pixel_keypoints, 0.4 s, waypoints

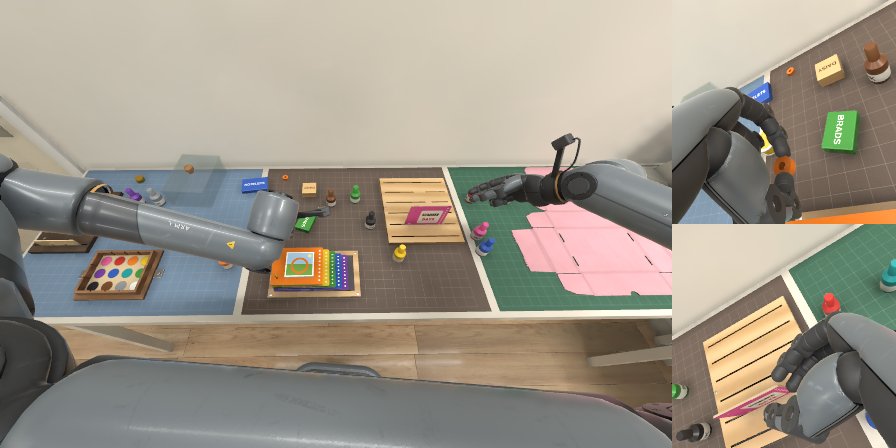R 338 -68 611, -82 26 50, 43 -29 85, 21, tips 16 28 123, 25 66 124, 6 66 125, -13 40 66. L -125 4 641, 0 56 83, 35 78 -52, 6, tips 17 -30 107, 25 -59 108, 6 -45 65, -13 -42 58. Base. Head 4 56. Camera 641, 0 -56 -83

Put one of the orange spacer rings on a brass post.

R698431500638459505638455495t500500500i500500501m500500500r500500500 L427491473439538479438528473t501497499i500503498m500500500r500500500 B500500500
